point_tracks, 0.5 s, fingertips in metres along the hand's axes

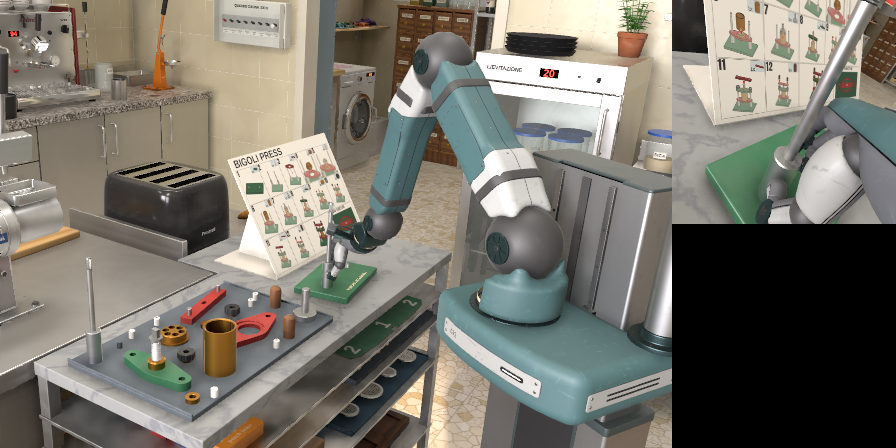R -20 109 1568, -45 82 35, -7 -43 90, 13, tips 17 27 106, 17 66 107, 6 43 73. Base. Camera 670, 6 -94 -33
0: (350.6, 228.1, 1.526)
1: (326.5, 275.4, 1.553)
2: (325.7, 268.1, 1.583)
3 thumb: (0.017, 0.027, 0.106)
4 index: (0.017, 0.066, 0.107)
5 middle: (0.006, 0.043, 0.073)
base: (0.000, 0.000, 0.000)

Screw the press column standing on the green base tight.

0: (350.1, 228.1, 1.527)
1: (326.0, 274.0, 1.560)
2: (325.5, 269.7, 1.578)
3 thumb: (0.021, 0.056, 0.090)
4 index: (0.024, 0.039, 0.089)
5 middle: (0.006, 0.043, 0.070)
